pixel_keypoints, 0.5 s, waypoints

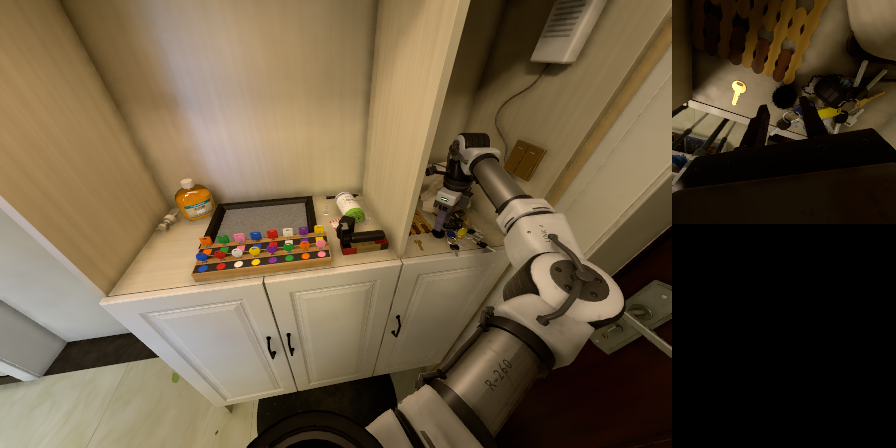R 315 -4 666, 0 78 62, 70 -44 56, 42. Base. Head -12 38. Camera 460, 0 -79 -61

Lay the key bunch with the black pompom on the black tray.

R613459536597516533606503531 B500500500 E500500
